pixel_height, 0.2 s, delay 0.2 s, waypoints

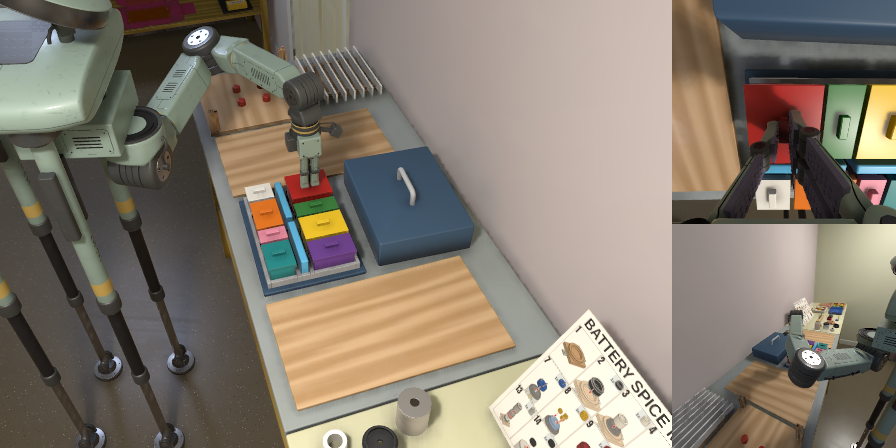R -73 986 1157, 1 100 0, 29 0 -96, 10. Base. Camera 1082, 0 70 71, 100 1 0

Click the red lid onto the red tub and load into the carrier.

R308180085500500501490 B500500500
